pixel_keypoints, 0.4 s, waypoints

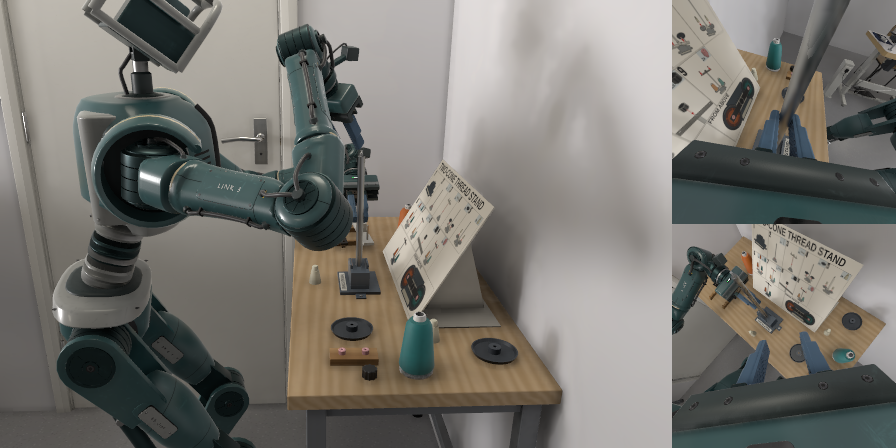R 18 -155 1047, 36 58 73, 81 20 -56, 44. L 56 -18 1335, 8 73 -68, -99 2 -10, 15. Base. Camera 594, 1 -94 -33

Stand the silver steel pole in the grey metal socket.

R484300500 L517435500508488499537487502 B500500500
